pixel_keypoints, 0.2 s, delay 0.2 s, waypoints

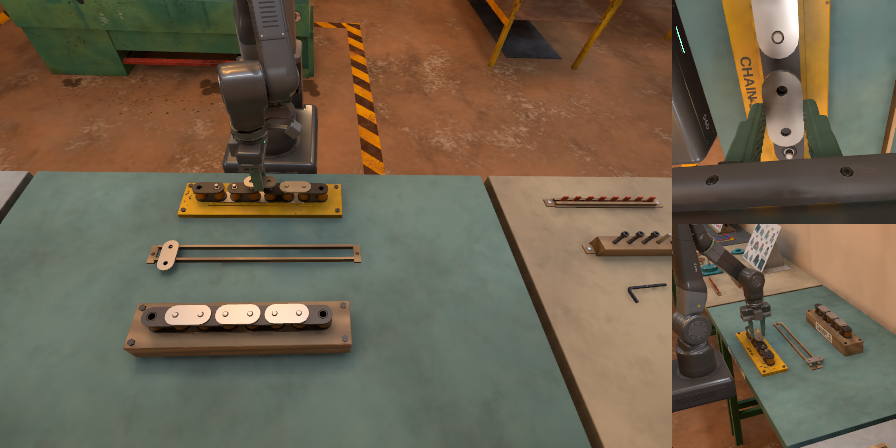R -172 -102 747, -5 60 80, 3 80 -60, 32. Base. Camera 626, 5 -60 -80

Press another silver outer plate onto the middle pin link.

R416374514424432500424442526 B500500500
